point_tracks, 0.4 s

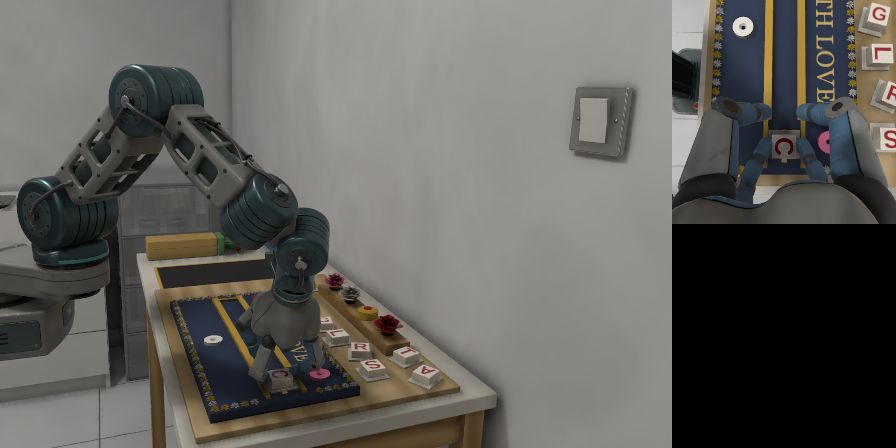R -98 220 916, -21 75 63, 88 42 -20, 52, tips 0 -35 157, 36 0 157, 0 36 157, -35 0 157. Camera 484, 3 -97 -22
0: (286.1, 309.9, 0.841)
1: (255.6, 347.8, 0.923)
2: (294.0, 368.6, 0.909)
3: (0.000, -0.035, 0.157)
4: (0.036, 0.000, 0.157)
5: (0.000, 0.036, 0.157)
6: (-0.035, 0.000, 0.157)

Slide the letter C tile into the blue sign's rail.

0: (286.1, 307.3, 0.840)
1: (259.6, 347.6, 0.921)
2: (290.1, 364.0, 0.910)
3: (0.000, -0.036, 0.157)
4: (0.035, 0.000, 0.158)
5: (0.000, 0.029, 0.156)
6: (-0.030, 0.000, 0.155)
